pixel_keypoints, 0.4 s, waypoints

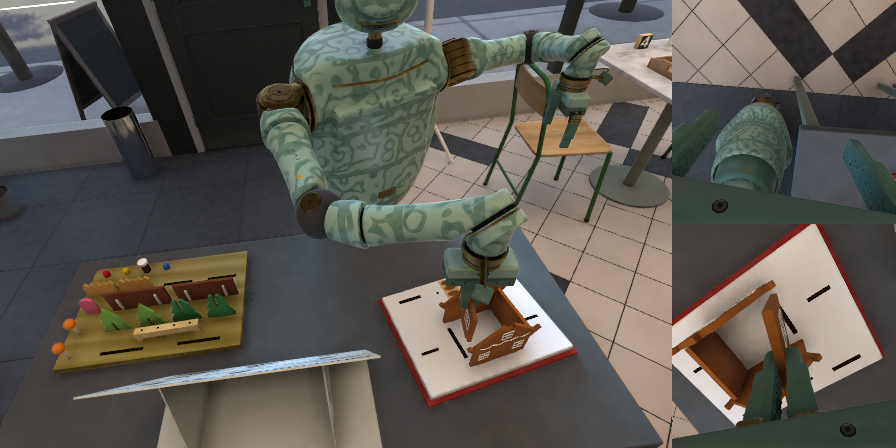R 247 141 709, 7 72 69, -100 2 8, 6. L 588 -248 1023, 7 72 69, -4 69 -72, 110. Base. Camera 763, -7 -72 -69

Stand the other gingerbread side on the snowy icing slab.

R639571539634628537623630533 L733296500 B500500500
